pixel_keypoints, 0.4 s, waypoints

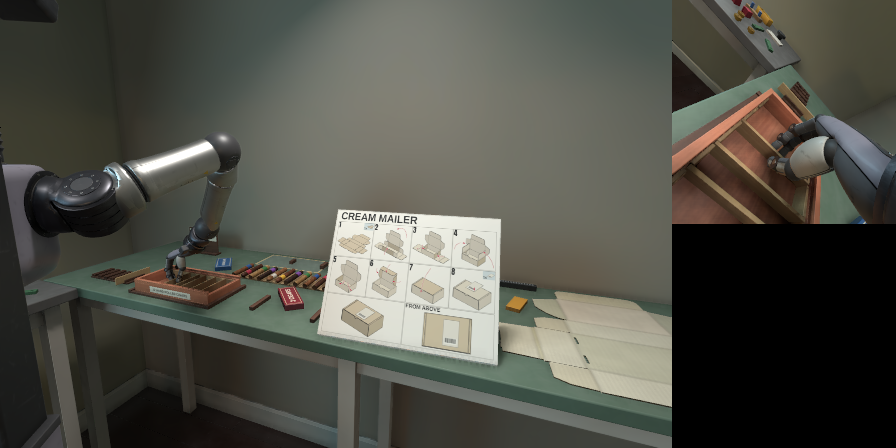R -493 168 1071, -12 98 15, -92 -17 35, 7, tips 12 30 104, 20 50 105, 5 49 105, -8 35 51. Base. Camera 411, 1 -98 -20

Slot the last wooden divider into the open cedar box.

R341514496344573495335569498t500500500i500500500m500500500r500499504 B500500500
